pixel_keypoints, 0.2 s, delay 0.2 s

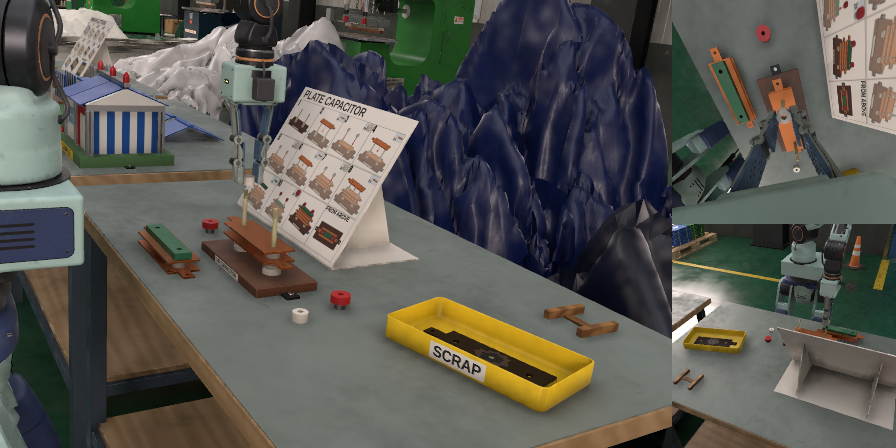R -151 -92 1288, -9 95 29, 86 -7 50, 23. Base. Camera 457, 9 -95 -29

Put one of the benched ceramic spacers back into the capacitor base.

R414325503405429507415428499 B500500500
